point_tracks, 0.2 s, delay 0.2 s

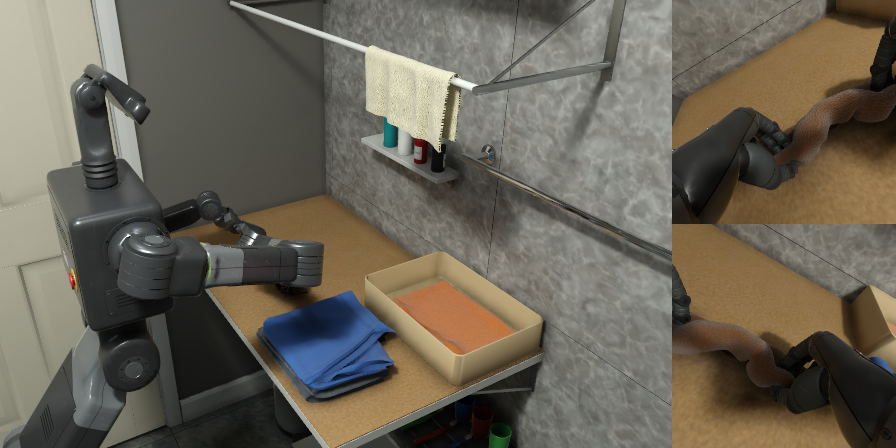R -142 168 1803, -7 76 64, 86 -27 42, 13, tips 15 32 125, 21 60 126, 4 60 126, -13 53 122, -28 54 109. L -232 105 1927, 15 94 30, -86 27 -42, 15, tips 15 -30 125, 21 -60 126, 4 -60 126, -13 -54 122, -27 -54 109. Base. Camera 1806, -1 -89 -46
0: (284.8, 251.6, 1.726)
1: (278.4, 285.2, 1.796)
2: (289.1, 281.5, 1.810)
3: (0.015, 0.032, 0.125)
4: (0.021, 0.060, 0.126)
5: (0.004, 0.060, 0.126)
6: (-0.013, 0.053, 0.122)
7: (-0.028, 0.054, 0.109)
10: (249.3, 220.3, 1.891)
11: (251.7, 260.1, 1.920)
12: (262.3, 256.7, 1.934)
13: (0.015, -0.030, 0.125)
14: (0.021, -0.060, 0.126)
15: (0.004, -0.060, 0.126)
16: (-0.013, -0.054, 0.122)
17: (-0.027, -0.054, 0.109)
base: (0.000, 0.000, 0.000)

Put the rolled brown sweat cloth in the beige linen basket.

0: (285.2, 249.7, 1.719)
1: (280.9, 282.8, 1.791)
2: (287.4, 280.5, 1.800)
3: (0.015, 0.036, 0.124)
4: (0.021, 0.055, 0.125)
5: (0.004, 0.058, 0.125)
6: (-0.013, 0.052, 0.121)
10: (249.3, 217.1, 1.890)
11: (254.0, 256.3, 1.921)
12: (260.3, 254.3, 1.930)
13: (0.015, -0.034, 0.124)
14: (0.021, -0.057, 0.125)
15: (0.004, -0.057, 0.124)
16: (-0.013, -0.052, 0.121)
